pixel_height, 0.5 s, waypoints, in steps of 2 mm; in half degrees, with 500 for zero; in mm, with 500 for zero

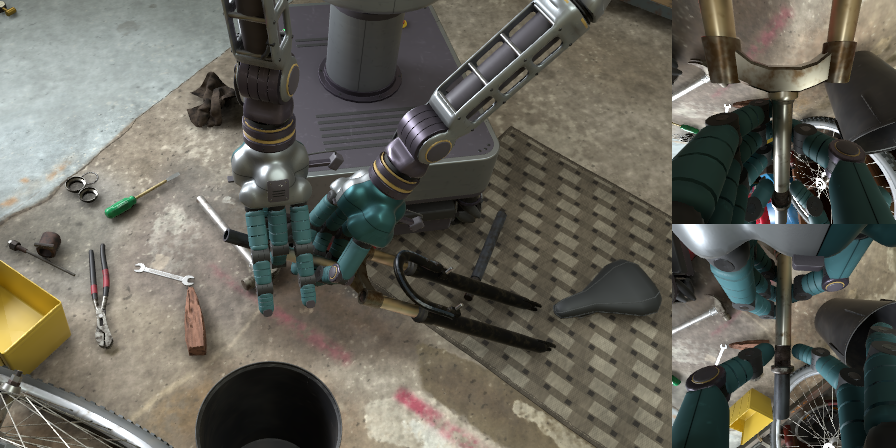R -43 1039 821, 3 99 -15, 23 -16 -96, 26, tips 0 -30 231, 37 138 227, 0 25 233, -37 147 220. L 43 1116 827, -47 86 -19, 19 -11 -98, 0, tips 0 11 231, 37 -5 233, 0 -11 235, -37 -4 234. Camera 1402, 5 76 65, 100 -7 0

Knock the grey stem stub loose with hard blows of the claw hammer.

R271246180500500500498t500502501i500526480m500500501r500517487 L318268145500500500500t500483492i500506497m500512495r500510495
